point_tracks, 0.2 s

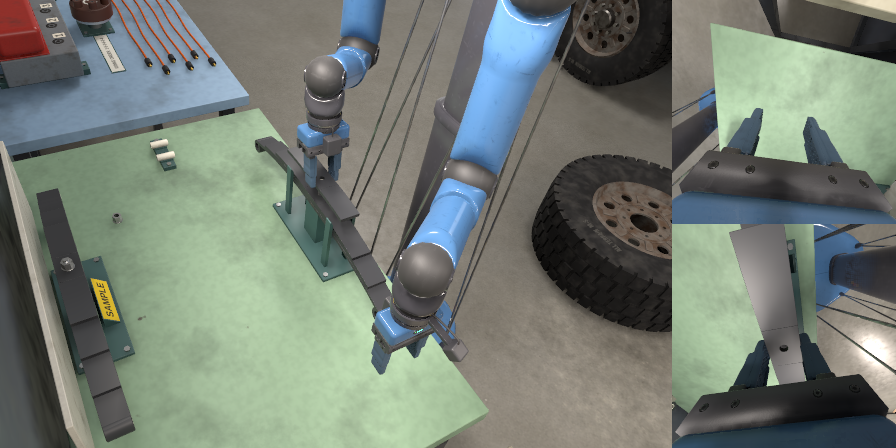R -29 -100 1150, -4 77 64, 86 -29 41, 44. L 99 217 903, -10 69 71, -87 29 -41, 58. Base. Camera 1775, 10 -69 -71
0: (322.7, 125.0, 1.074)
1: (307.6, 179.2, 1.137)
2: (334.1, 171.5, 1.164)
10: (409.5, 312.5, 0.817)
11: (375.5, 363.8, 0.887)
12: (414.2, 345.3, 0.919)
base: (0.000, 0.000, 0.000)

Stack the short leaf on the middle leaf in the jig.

0: (322.5, 126.2, 1.076)
1: (309.5, 179.7, 1.141)
2: (331.9, 173.1, 1.163)
10: (409.7, 312.6, 0.817)
11: (375.6, 363.9, 0.887)
12: (414.3, 345.4, 0.919)
